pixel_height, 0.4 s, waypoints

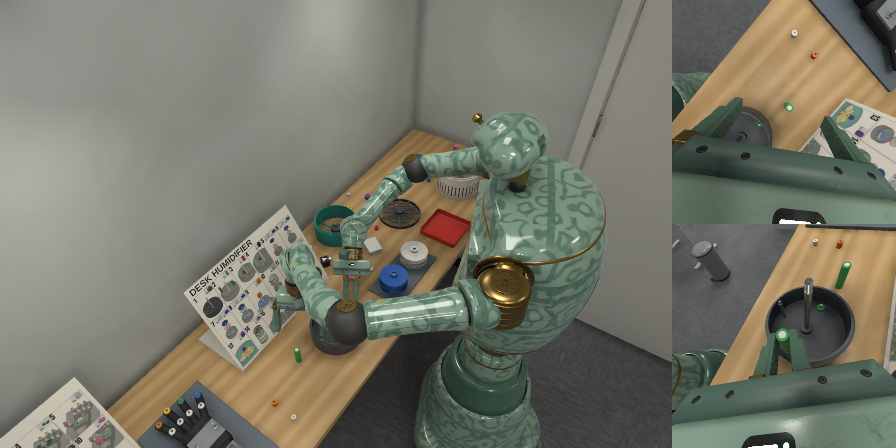R -23 1148 861, -8 64 -76, -99 -1 10, 16. L -161 1088 727, -5 94 -34, -99 -1 13, 110. Base. Camera 1251, -4 69 72, 100 6 0

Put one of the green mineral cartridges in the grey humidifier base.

R350304080501501501484 L299327163 B500500499
